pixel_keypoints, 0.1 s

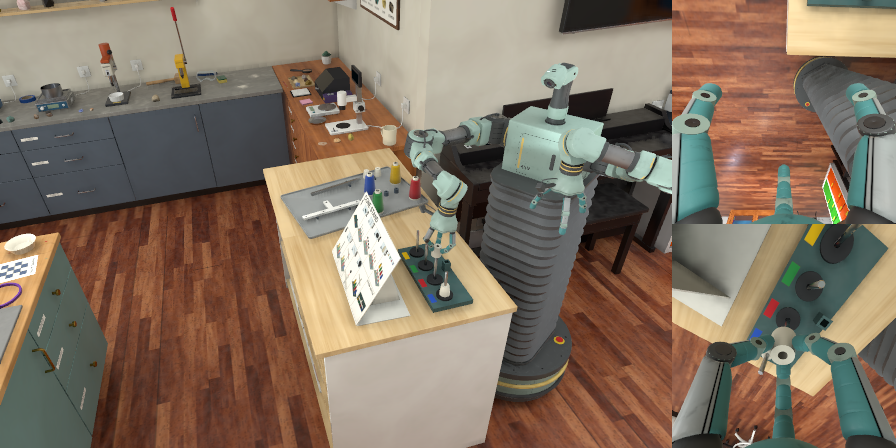R 355 80 1693, -7 80 60, 96 -12 26, 25, tips 0 -21 146, 17 9 146, -18 10 146. L 676 -29 1471, 5 82 57, -72 -37 59, 142, tips 0 82 147, 71 -41 147, -71 -41 147. Base. Camera 1232, -5 -82 -57

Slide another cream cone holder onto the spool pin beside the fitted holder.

R605491503596534503604532501t500506498i493495497m507496497 L729433500 B500500500
